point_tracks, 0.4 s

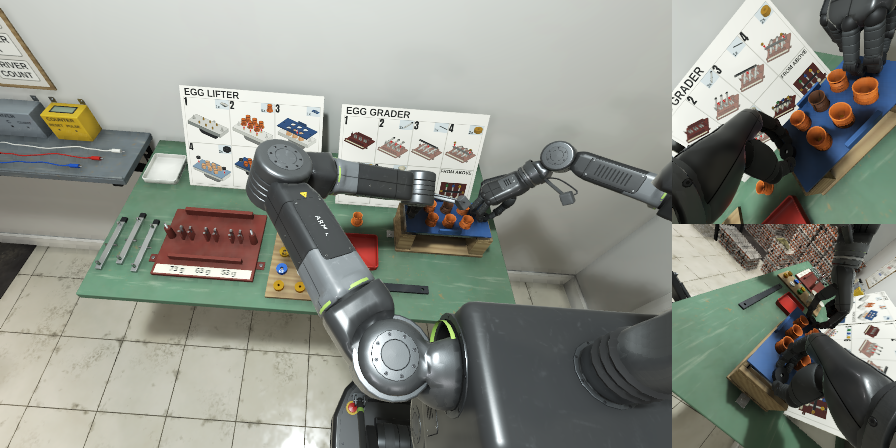R 410 -23 923, -4 57 82, -99 8 -11, 19, tips 16 30 124, 24 64 125, 6 64 125, -10 43 56, -22 42 51. L 209 -37 921, -5 58 81, -31 77 -56, 19, tips 15 -30 123, 24 -63 125, 6 -65 124, -10 -43 56, -22 -41 51. Base. Camera 842, 4 -58 -81
0: (504.5, 185.7, 0.824)
1: (491.3, 214.2, 0.925)
2: (477.9, 215.3, 0.920)
3: (0.016, 0.030, 0.124)
4: (0.024, 0.064, 0.125)
5: (0.006, 0.064, 0.125)
6: (-0.010, 0.043, 0.056)
7: (-0.022, 0.042, 0.051)
10: (423.0, 179.3, 0.823)
11: (410.3, 214.7, 0.910)
12: (412.9, 204.1, 0.932)
13: (0.015, -0.030, 0.123)
14: (0.024, -0.063, 0.125)
15: (0.006, -0.065, 0.124)
16: (-0.010, -0.043, 0.056)
17: (-0.022, -0.041, 0.051)
base: (0.000, 0.000, 0.000)

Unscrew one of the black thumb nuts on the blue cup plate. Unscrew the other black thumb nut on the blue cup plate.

0: (504.7, 185.5, 0.823)
1: (485.6, 211.6, 0.928)
2: (483.6, 217.6, 0.916)
3: (0.016, 0.050, 0.117)
4: (0.022, 0.053, 0.122)
5: (0.006, 0.055, 0.121)
6: (-0.011, 0.043, 0.056)
10: (422.9, 178.8, 0.823)
11: (414.7, 211.5, 0.916)
12: (408.7, 205.9, 0.926)
13: (0.018, -0.055, 0.115)
14: (0.022, -0.050, 0.121)
15: (0.006, -0.052, 0.119)
16: (-0.011, -0.043, 0.056)
17: (-0.021, -0.041, 0.051)
